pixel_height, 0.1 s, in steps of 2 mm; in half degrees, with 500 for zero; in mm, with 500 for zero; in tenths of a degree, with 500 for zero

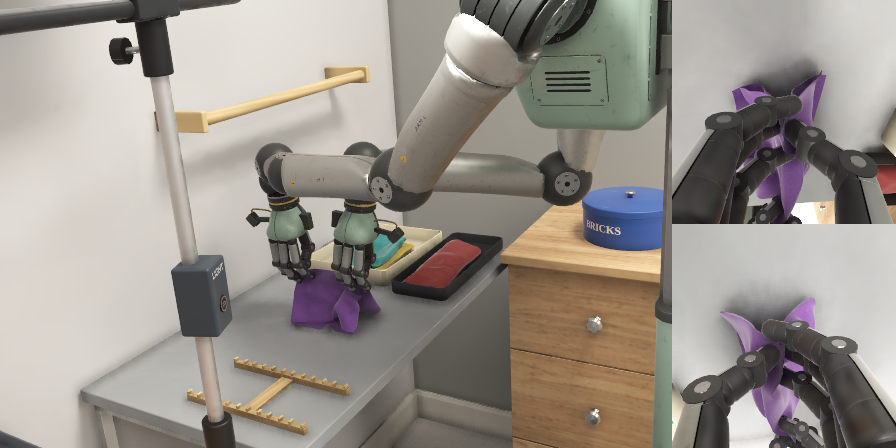R -14 540 1306, -14 99 0, -55 -8 -83, 1, tips 0 -12 143, 23 -7 143, 0 6 147, -23 -4 144. L -123 540 1380, 9 99 7, 54 -11 84, 0, tips 0 9 144, 23 4 143, 0 -9 148, -23 6 144. Base. Camera 1393, -3 31 95, 100 9 0

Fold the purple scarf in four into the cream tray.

R354270438501499504499t500510495i500500499m500490495r500496498 L298262438498499500500t500487494i500499500m500513495r500502499 B500500500
